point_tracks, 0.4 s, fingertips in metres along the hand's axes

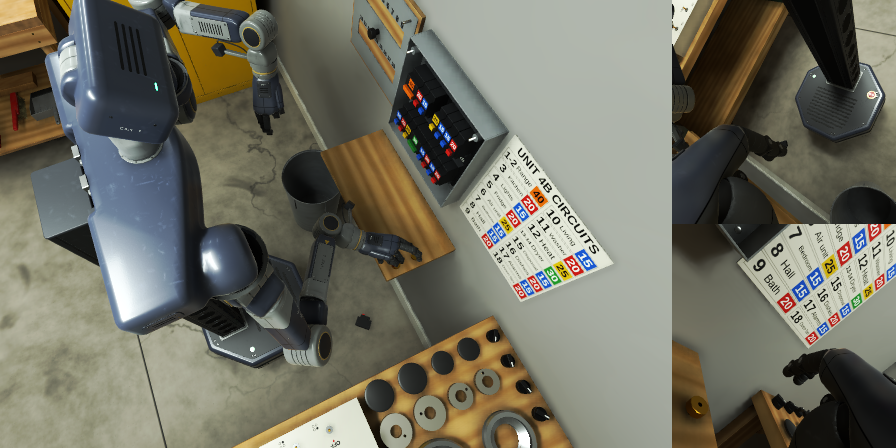R 181 98 1082, 52 57 64, 83 -17 -53, 96, tips 15 -13 123, 24 106 124, 6 106 125, -10 41 66, -21 40 59. L -189 -317 1045, 1 0 100, 4 -100 0, 96, tips 15 13 123, 24 -101 126, 6 -106 125, -10 -40 66, -22 -39 60. Base. Camera 1989, 3 -39 -92
0: (379.4, 234.1, 1.006)
1: (380.0, 259.5, 1.113)
2: (417.2, 254.5, 1.052)
3 thumb: (0.015, -0.013, 0.123)
4 index: (0.024, 0.106, 0.124)
5 middle: (0.006, 0.106, 0.125)
6 ring: (-0.010, 0.041, 0.066)
7 little: (-0.021, 0.040, 0.059)
10: (257.7, 93.8, 0.926)
11: (267.8, 87.9, 1.046)
12: (266.2, 129.6, 1.045)
13 thumb: (0.015, 0.013, 0.123)
14 index: (0.024, -0.101, 0.126)
15 middle: (0.006, -0.106, 0.125)
16 ring: (-0.010, -0.040, 0.066)
17 little: (-0.022, -0.039, 0.060)
base: (0.000, 0.000, 0.000)

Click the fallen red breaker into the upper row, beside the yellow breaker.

0: (365.0, 266.2, 1.052)
1: (344.8, 290.4, 1.141)
2: (382.7, 298.4, 1.115)
4 index: (0.023, 0.106, 0.124)
5 middle: (0.006, 0.107, 0.125)
7 little: (-0.021, 0.040, 0.058)
10: (257.7, 93.8, 0.925)
11: (267.8, 87.9, 1.046)
12: (266.2, 129.6, 1.045)
14 index: (0.024, -0.106, 0.124)
